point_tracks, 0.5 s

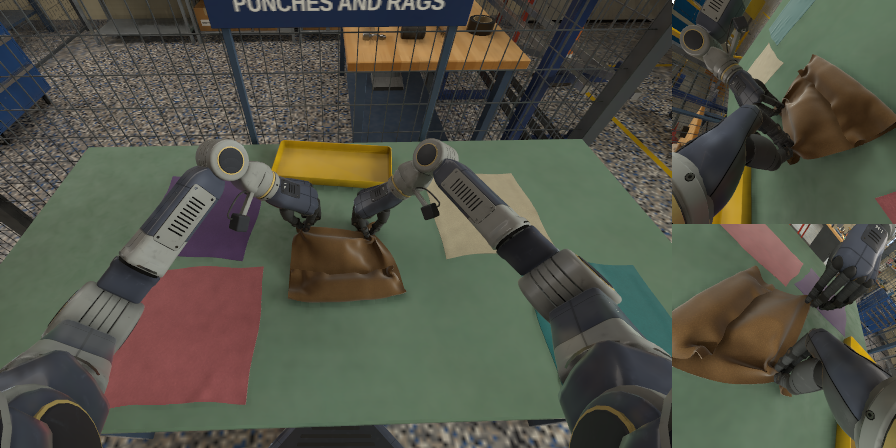R 78 18 728, -2 61 79, -100 5 -7, 0, tips 14 36 125, 21 50 126, 4 51 126, -13 47 122, -28 49 110. L -72 3 668, 1 49 87, -100 5 -2, 0, tips 13 -39 124, 21 -50 126, 6 -50 126, -13 -47 122, -28 -49 109. Base. Head 0 52. Camera 1453, 0 -61 -79
0: (372.7, 196.6, 0.633)
1: (370.9, 230.0, 0.729)
2: (362.8, 230.4, 0.728)
3: (0.014, 0.036, 0.125)
4: (0.021, 0.050, 0.126)
5: (0.004, 0.051, 0.126)
6: (-0.013, 0.047, 0.122)
7: (-0.028, 0.049, 0.110)
10: (296.3, 193.1, 0.563)
11: (298.5, 224.5, 0.668)
12: (307.4, 224.1, 0.668)
13: (0.013, -0.039, 0.124)
14: (0.021, -0.050, 0.126)
15: (0.006, -0.050, 0.126)
16: (-0.013, -0.047, 0.122)
17: (-0.028, -0.049, 0.109)
base: (0.000, 0.000, 0.000)
head: (-0.001, 0.909)

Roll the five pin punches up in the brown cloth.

0: (374.9, 192.5, 0.622)
1: (372.8, 227.0, 0.717)
2: (364.6, 227.5, 0.716)
3: (0.019, 0.071, 0.109)
4: (0.018, 0.031, 0.117)
5: (0.005, 0.040, 0.121)
6: (-0.013, 0.048, 0.121)
10: (296.4, 193.1, 0.563)
11: (298.5, 224.5, 0.668)
12: (307.5, 224.0, 0.668)
13: (0.019, -0.070, 0.108)
14: (0.019, -0.031, 0.117)
15: (0.005, -0.039, 0.120)
16: (-0.013, -0.048, 0.121)
